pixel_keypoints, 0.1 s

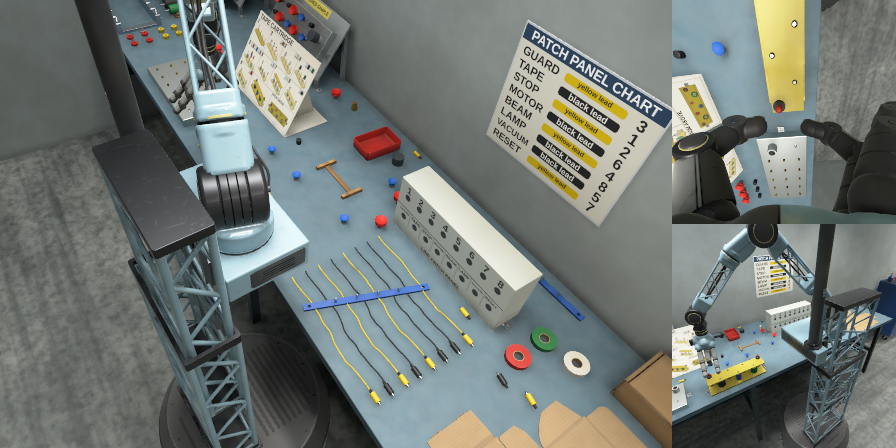R -399 -403 1655, -7 65 76, -91 28 -32, 41, tips 0 -33 159, 30 122 159, 0 31 161, -30 122 160. Base. Camera 1228, 6 -65 -76

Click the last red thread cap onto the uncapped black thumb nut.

R374264472390310475366318471t500490508i500504497m500509507r500504497 B500500500
